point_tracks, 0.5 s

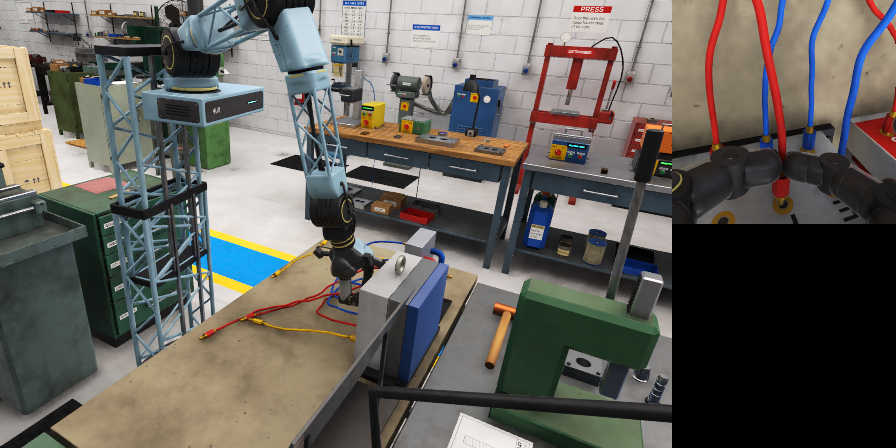R 70 189 1175, 29 80 53, 50 -60 62, 0, tips 0 -14 159, 30 95 177, 0 9 161, -30 95 176. Base. Camera 746, 5 -92 -40
0: (349.2, 260.3, 1.111)
1: (359.6, 296.9, 1.169)
2: (363.2, 291.6, 1.181)
3: (0.000, -0.014, 0.159)
4: (0.030, 0.095, 0.177)
5: (0.000, 0.009, 0.161)
6: (-0.030, 0.095, 0.176)
base: (0.000, 0.000, 0.000)

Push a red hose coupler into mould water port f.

0: (352.5, 261.3, 1.104)
1: (362.3, 297.5, 1.164)
2: (365.3, 292.1, 1.177)
3: (0.000, -0.004, 0.153)
4: (0.030, 0.094, 0.176)
5: (0.000, -0.007, 0.151)
